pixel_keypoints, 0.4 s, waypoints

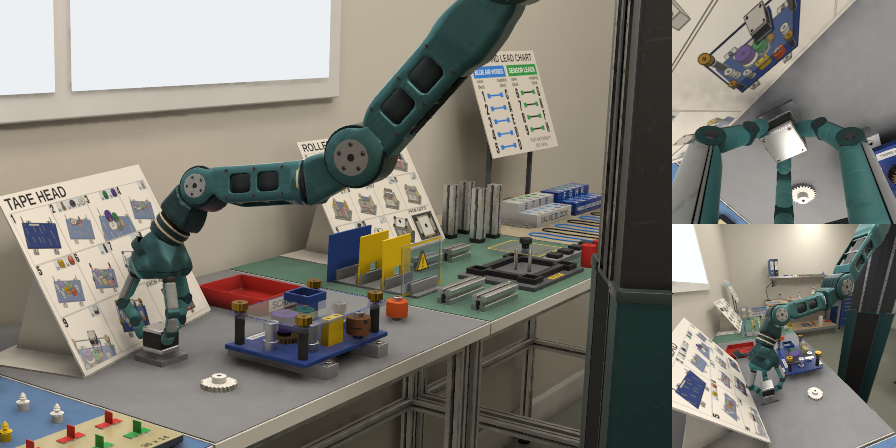R -278 170 1774, -3 98 19, 100 4 -6, 40, tips 0 -29 151, 22 13 150, -26 15 151. Base. Camera 1401, 3 -98 -19

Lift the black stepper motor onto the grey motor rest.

R325551500312660500340662501t500516494i485492494m520486490 B500500500
